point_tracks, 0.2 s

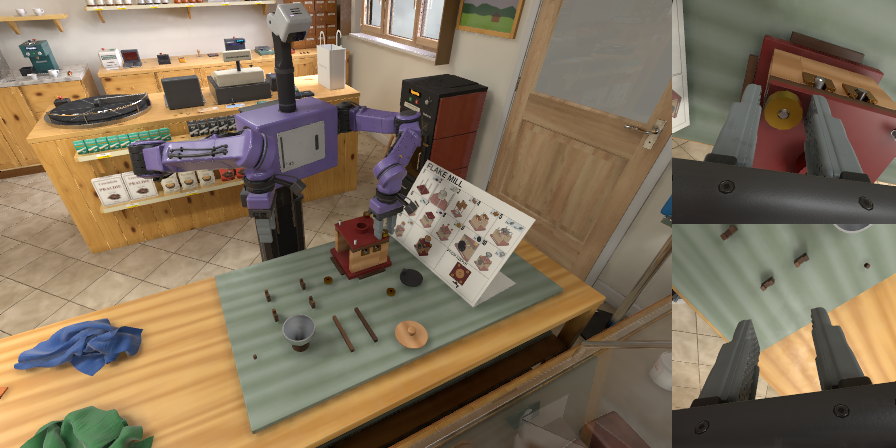R -166 17 838, 1 81 59, 1 59 -81, 43. L 150 24 1076, 1 81 59, -86 31 -41, 36. Base. Camera 816, -1 -81 -59
0: (260.1, 187.2, 0.767)
1: (268.7, 222.3, 0.863)
2: (264.8, 237.9, 0.813)
10: (386.2, 198.1, 1.005)
11: (375.7, 233.5, 1.065)
12: (390.2, 227.9, 1.088)
base: (0.000, 0.000, 0.000)

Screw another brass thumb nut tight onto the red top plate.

0: (275.6, 198.6, 0.809)
1: (277.9, 231.4, 0.904)
2: (283.6, 245.7, 0.857)
10: (388.7, 186.0, 0.987)
11: (377.8, 222.8, 1.046)
12: (392.6, 217.3, 1.069)
